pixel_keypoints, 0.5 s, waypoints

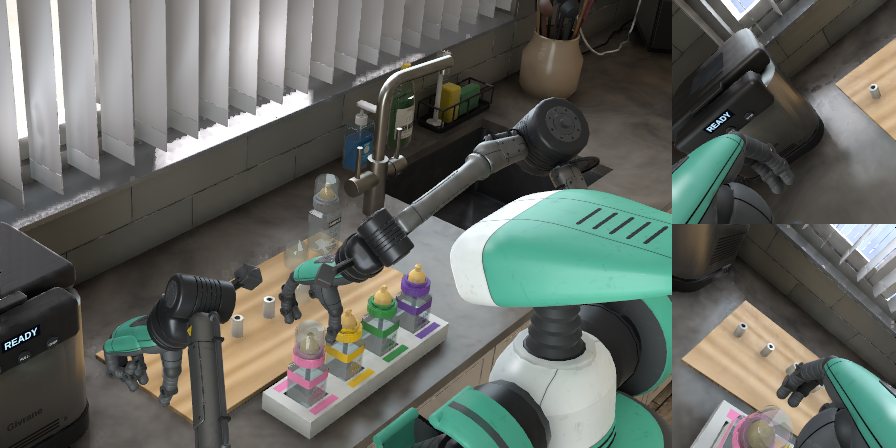R -37 149 1630, -8 85 52, -76 -39 53, 58, tips 15 10 124, 23 83 125, 6 83 125, -10 41 61, -21 40 57. L -236 208 1396, -6 86 51, 77 36 -52, 34, tips 15 -22 124, 23 -71 125, 6 -71 125, -10 -40 66, -22 -39 59. Base. Camera 1131, 7 -86 -51

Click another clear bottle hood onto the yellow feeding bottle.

R477493544492608542453576543t500499500i500501500m500501500r500499504l501500501 L314625500331754500302726500t500501500i501500500m500500500r500500500l500500500 B500500500
